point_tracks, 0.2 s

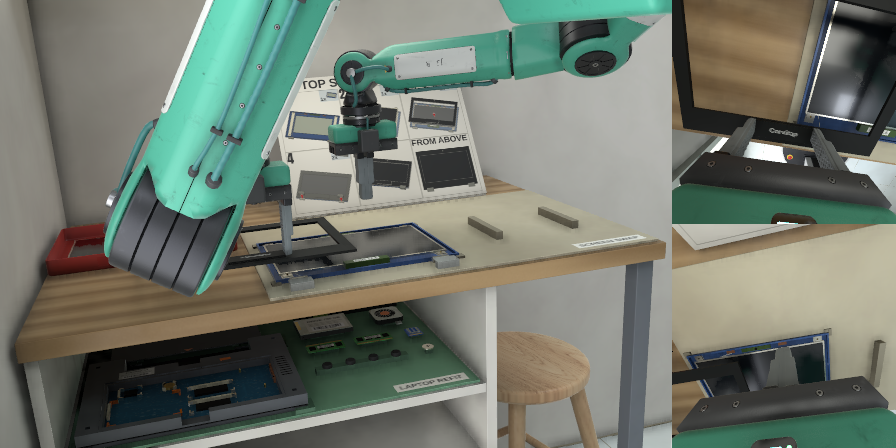R 53 -56 1200, 7 96 26, 97 -13 23, 0. L -115 37 972, 6 96 26, 96 -12 23, 81. Base. Camera 342, -7 -96 -26
0: (360.7, 122.7, 1.169)
1: (359.4, 191.6, 1.197)
2: (370.2, 190.3, 1.202)
10: (246.2, 165.9, 0.941)
11: (288.9, 244.0, 0.984)
12: (218.5, 253.5, 0.961)
base: (0.000, 0.000, 0.000)

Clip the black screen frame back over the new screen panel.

10: (280.9, 161.1, 0.955)
11: (318.5, 238.6, 0.998)
12: (256.6, 247.0, 0.976)
